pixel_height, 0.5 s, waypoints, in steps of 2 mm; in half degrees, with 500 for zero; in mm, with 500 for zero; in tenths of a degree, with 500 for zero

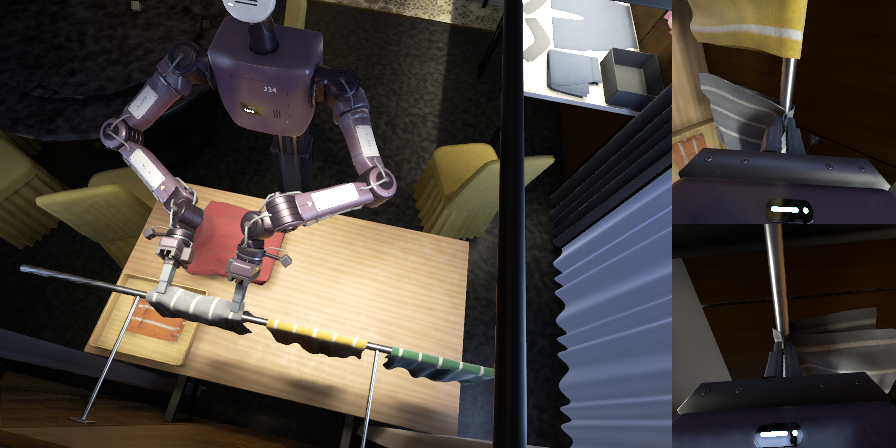R -392 964 295, -13 4 -99, 0 100 4, 3. L -203 952 250, -26 54 -80, -11 -84 -53, 5. Base. Camera 2265, 4 89 45, 100 -4 0

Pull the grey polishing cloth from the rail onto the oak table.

R161292650499501500502 L235308654501500500501 B500500500
